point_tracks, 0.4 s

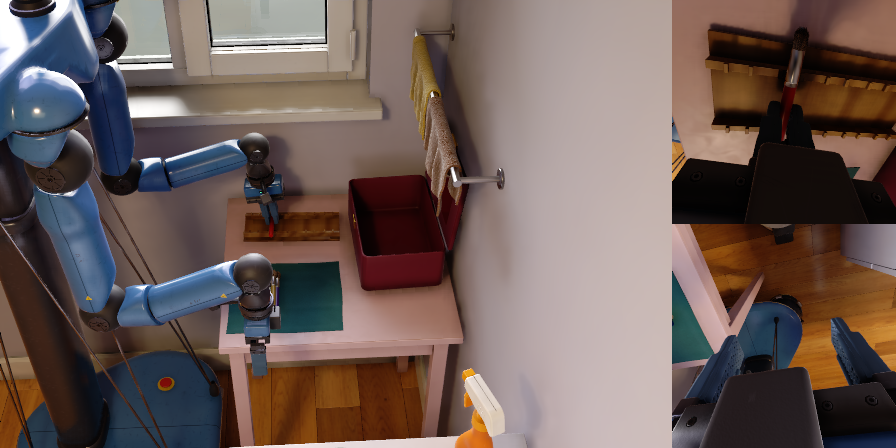R -156 261 1750, 0 75 66, 5 66 -75, 94. L -166 -16 2188, 14 75 65, 99 -11 -9, 10. Base. Camera 1468, 0 -75 -66
0: (255.8, 309.4, 1.671)
1: (260.1, 328.6, 1.793)
2: (259.2, 370.9, 1.707)
10: (261.6, 180.6, 2.110)
11: (276.6, 216.1, 2.187)
12: (265.0, 217.3, 2.190)
base: (0.000, 0.000, 0.000)

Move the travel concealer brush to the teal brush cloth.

0: (255.8, 309.4, 1.671)
1: (260.1, 328.7, 1.793)
2: (259.2, 371.0, 1.707)
10: (255.4, 175.4, 2.067)
11: (272.8, 211.0, 2.143)
12: (265.0, 212.5, 2.146)
